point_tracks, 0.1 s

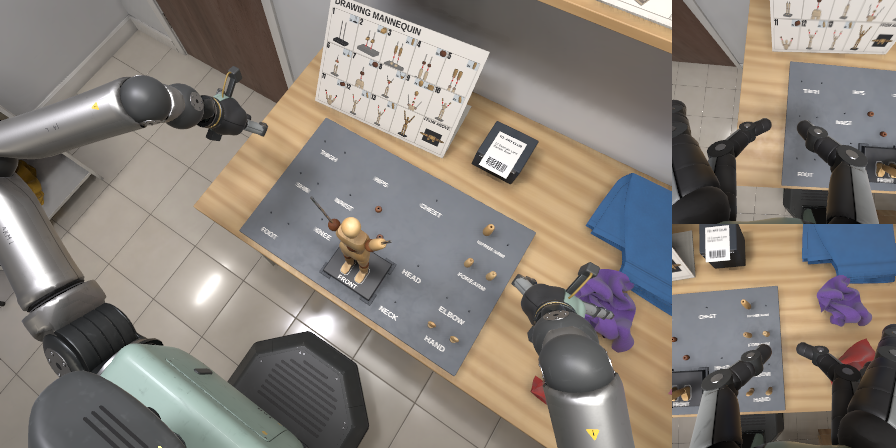R 384 124 756, 35 -13 93, 82 51 -25, 28, tips 0 -24 145, 23 103 129, 0 22 146, -23 98 133. L -187 -232 928, 36 -12 93, 82 51 -25, 29, tips 0 25 145, 23 -102 129, 0 -22 146, -23 -102 129. Base. Camera 1049, -9 -32 -94
0: (551.9, 311.5, 0.644)
1: (530.8, 283.1, 0.761)
2: (555.5, 297.5, 0.750)
3: (0.000, -0.024, 0.145)
4: (0.023, 0.103, 0.129)
5: (0.000, 0.022, 0.146)
6: (-0.023, 0.098, 0.133)
10: (219.9, 113.9, 0.817)
11: (260.9, 125.4, 0.922)
12: (244.2, 115.8, 0.934)
13: (0.000, 0.025, 0.145)
14: (0.023, -0.102, 0.129)
15: (0.000, -0.022, 0.146)
16: (-0.023, -0.102, 0.129)
base: (0.000, 0.000, 0.000)

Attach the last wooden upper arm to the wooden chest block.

0: (551.8, 311.7, 0.644)
1: (530.6, 283.2, 0.761)
2: (555.5, 297.7, 0.749)
5: (0.000, 0.023, 0.146)
6: (-0.023, 0.103, 0.129)
10: (219.6, 113.9, 0.816)
11: (260.7, 125.5, 0.921)
12: (243.9, 115.9, 0.934)
15: (0.000, -0.023, 0.146)
16: (-0.023, -0.101, 0.130)
base: (0.020, -0.001, 0.000)
